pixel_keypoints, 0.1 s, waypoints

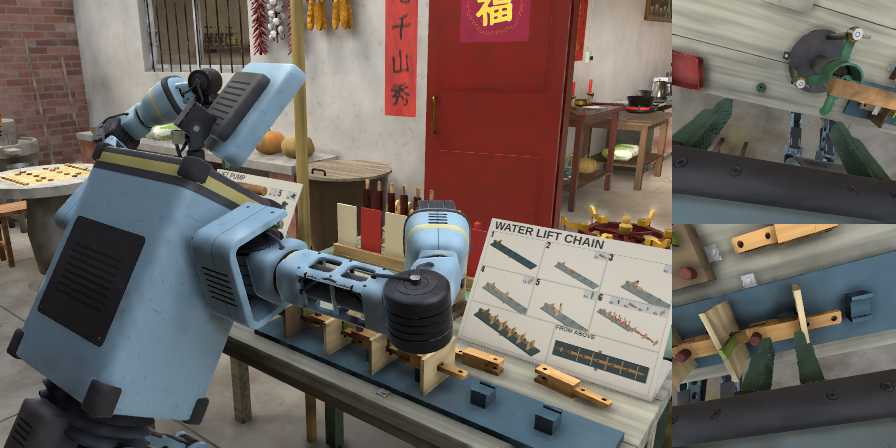R 194 188 1169, 2 96 29, 76 18 -63, 24. L -336 -171 1578, 2 96 29, 77 17 -62, 110. Base. Camera 648, -2 -96 -29

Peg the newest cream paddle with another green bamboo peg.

R581535561571610558587618560 L372338500 B500500500
